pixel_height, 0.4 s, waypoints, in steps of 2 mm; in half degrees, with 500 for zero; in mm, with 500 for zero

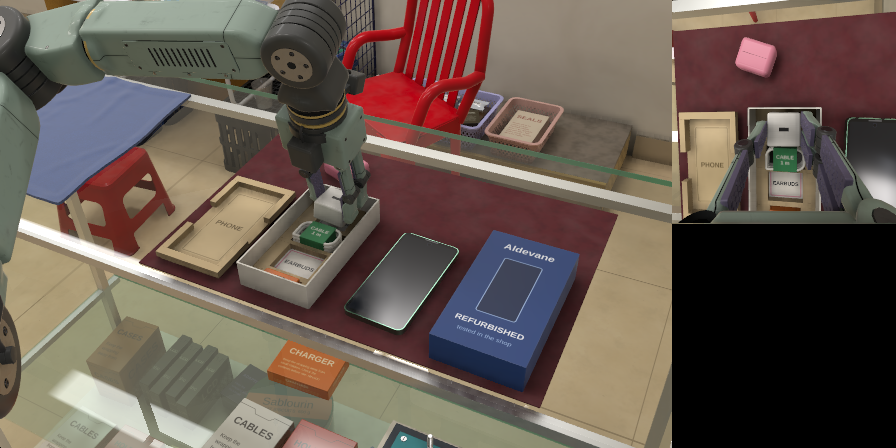R -35 539 740, 6 96 28, 86 9 -50, 41. Camera 1498, -4 62 78, 100 6 0

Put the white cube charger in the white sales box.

R336197476502500492491
